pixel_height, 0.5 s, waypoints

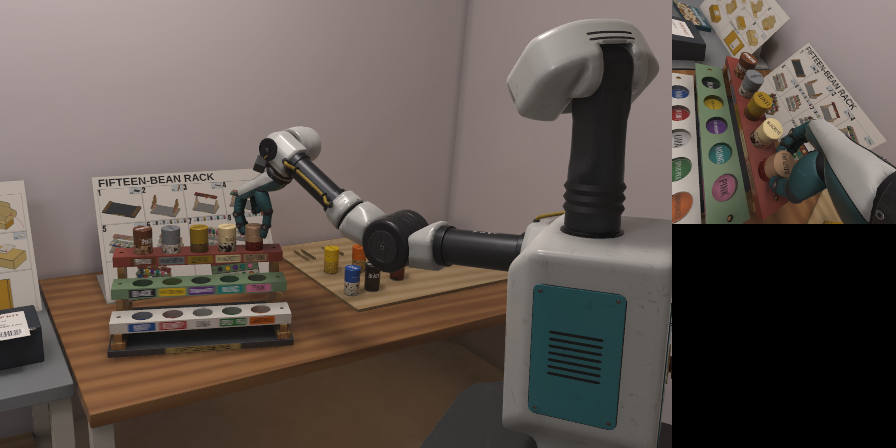R -162 412 1335, 0 100 0, -85 0 53, 32, tips 14 21 125, 24 68 126, 6 67 125, -10 43 56, -22 42 51. Base. Camera 612, 1 28 96, 100 -4 0

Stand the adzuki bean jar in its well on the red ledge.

R252229199500502500517t500493500i500509500m500510500r500497503l501497503 B500500500
